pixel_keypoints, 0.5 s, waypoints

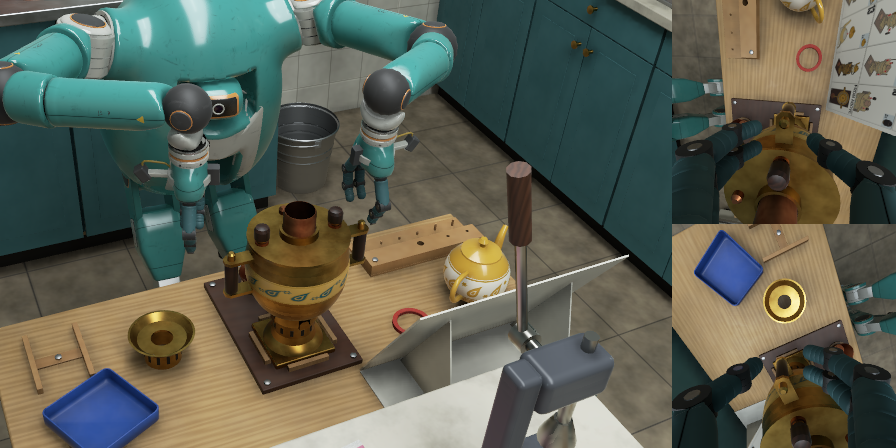R -233 13 1388, -8 77 64, -9 -64 76, 40, tips 0 -30 145, 12 27 146, -12 27 146. L 49 -34 1486, -12 72 68, 44 66 -62, 45, tips 0 32 146, 12 -30 147, -12 -30 147. Base. Camera 1163, 7 -80 -60

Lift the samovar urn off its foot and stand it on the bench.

R399429496403533501389494498t500498501i500503501m500503501 L538388500537488499518449501t500501500i500499500m500500500 B500500500
